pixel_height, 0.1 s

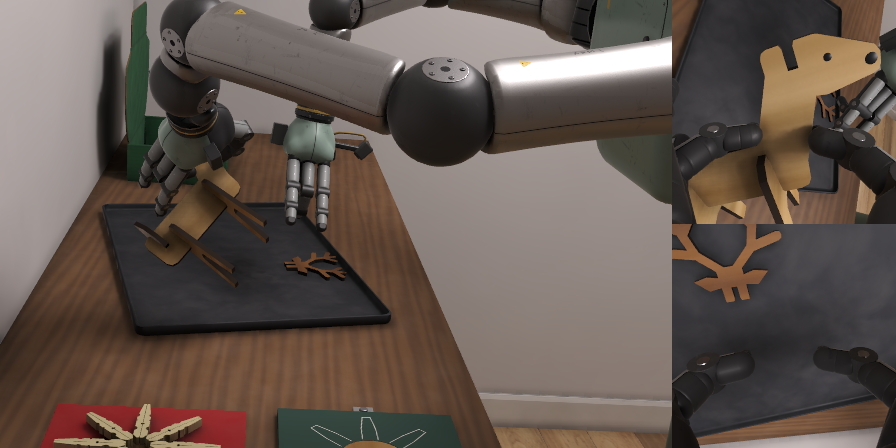R -26 447 1431, -12 98 -12, 18 -10 -98, 38, tips 0 -29 129, 23 100 131, 0 27 131, -23 103 129. L -143 337 1257, 3 61 79, 82 -46 33, 29, tips 0 25 130, 23 -79 145, 0 -22 131, -23 -79 145. Base. Camera 554, 3 30 95, 100 -8 0

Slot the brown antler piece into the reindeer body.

R290226078511496491501t500500500i500503497m500500500r500499500 L205166217500500500485t500489495i500500500m500518490r500500500 B500500500
